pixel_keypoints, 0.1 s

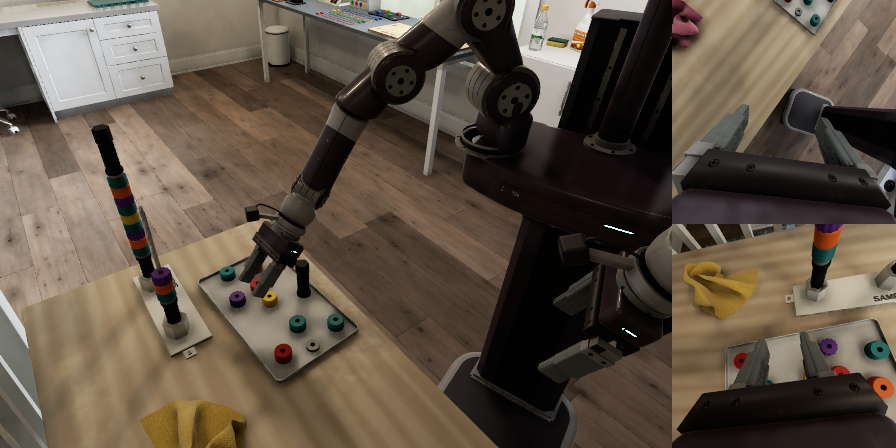R -168 122 909, -53 84 11, -61 -47 64, 44. L 277 136 547, -28 57 77, 47 -62 63, 94. Base. Camera 763, 0 -80 -60

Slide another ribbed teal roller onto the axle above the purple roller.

R471528508451616507434590506 L803598501730614501716721501 B500500500
